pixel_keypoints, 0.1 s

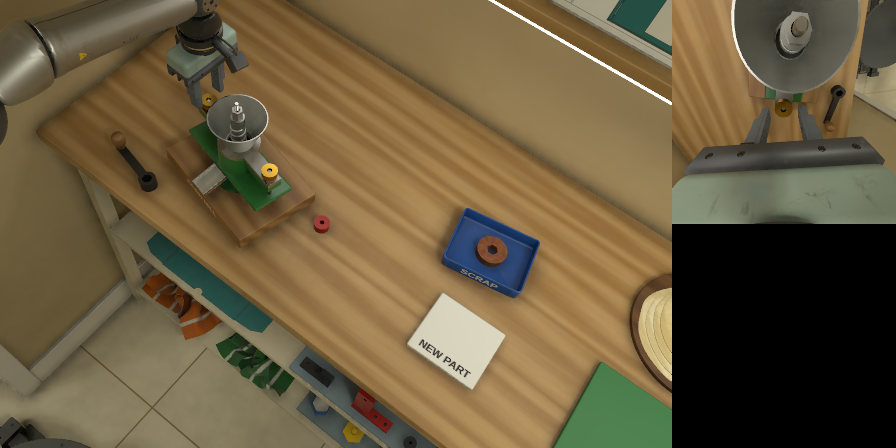R -221 -226 1121, -9 49 87, -64 64 -43, 40. Base. Camera 1052, 10 -48 -87

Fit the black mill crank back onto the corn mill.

R358221482375279486355317481 B500500500
